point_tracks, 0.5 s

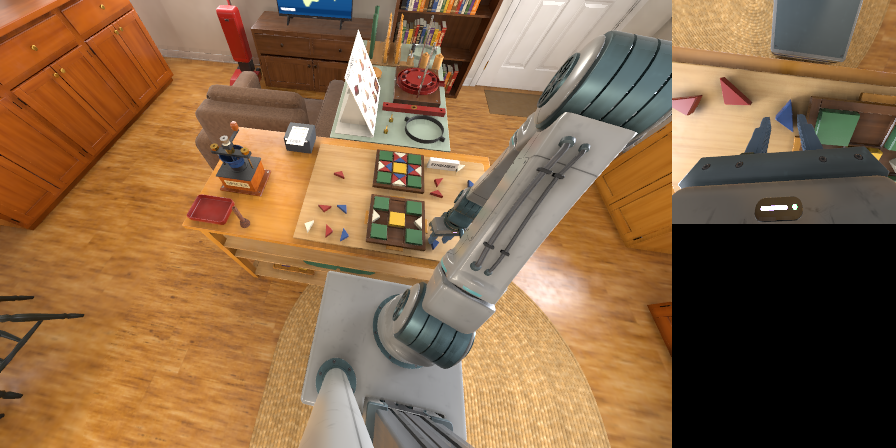R 356 55 781, -1 49 87, -100 2 -2, 38. Base. Camera 757, 0 -48 -88
0: (453.1, 221.9, 0.677)
1: (445.2, 238.6, 0.782)
2: (428.8, 239.0, 0.781)
base: (0.000, 0.000, 0.000)

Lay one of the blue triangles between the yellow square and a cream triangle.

0: (451.5, 223.6, 0.686)
1: (443.9, 240.0, 0.791)
2: (427.7, 240.3, 0.790)
